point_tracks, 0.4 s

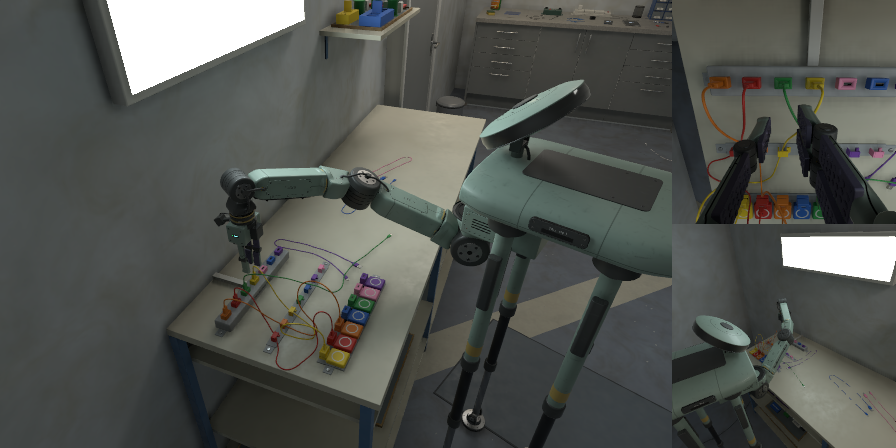R -237 107 1242, 1 82 57, 38 -53 76, 27. Base. Camera 1810, -1 -82 -57
0: (243.3, 226.3, 1.173)
1: (244.2, 267.1, 1.224)
2: (253.1, 256.9, 1.259)
base: (0.000, 0.000, 0.000)

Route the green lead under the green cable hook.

0: (245.6, 225.4, 1.167)
1: (246.4, 266.4, 1.219)
2: (255.3, 256.2, 1.254)
